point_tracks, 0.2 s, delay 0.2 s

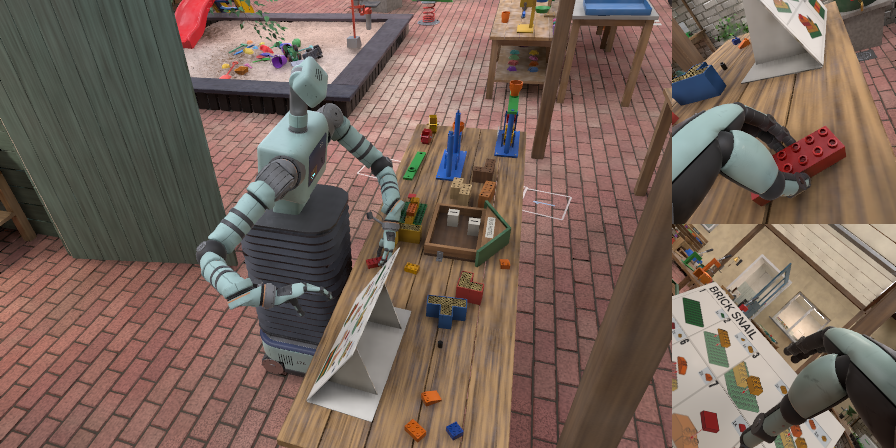R -57 215 1307, 67 57 48, 74 -57 -35, 81, tips 13 -10 103, 18 89 104, 3 90 105. L 164 133 1802, -32 81 49, -23 -57 79, 29, tips 13 -18 104, 20 -59 105, 5 -59 105. Base. Camera 1946, -7 -80 -59
0: (281.6, 280.3, 1.249)
1: (300.5, 312.8, 1.324)
2: (327.7, 293.4, 1.289)
3: (0.013, -0.010, 0.103)
4: (0.018, 0.089, 0.104)
5: (0.003, 0.090, 0.105)
10: (391.6, 233.0, 1.743)
11: (377.3, 254.9, 1.821)
12: (381.3, 263.2, 1.782)
13: (0.013, -0.018, 0.104)
14: (0.020, -0.059, 0.105)
15: (0.005, -0.059, 0.105)
base: (0.000, 0.000, 0.000)

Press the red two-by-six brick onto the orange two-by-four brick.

10: (391.4, 228.5, 1.732)
11: (377.7, 252.2, 1.803)
12: (380.4, 257.5, 1.778)
13: (0.015, -0.039, 0.098)
14: (0.019, -0.050, 0.103)
15: (0.005, -0.049, 0.101)
